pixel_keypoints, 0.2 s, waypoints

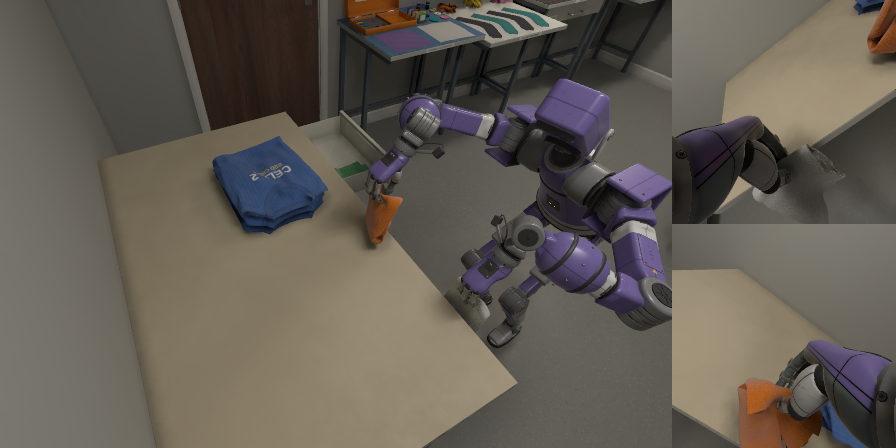R 132 -76 1078, -2 68 73, -88 34 -34, 8, tips 11 36 123, 22 59 125, 4 60 125, -13 56 122. L 350 179 997, 9 64 76, 87 -42 25, 4, tips 12 -41 123, 21 -59 125, 4 -60 125, -12 -55 122. Base. Camera 1697, 2 -69 -73

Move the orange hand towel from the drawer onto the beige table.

R551407499549456498543459501t506519493i499490496m500493497r500498499 L634572499630605499624610502t505483493i499510496m500507497r500500500 B500500500
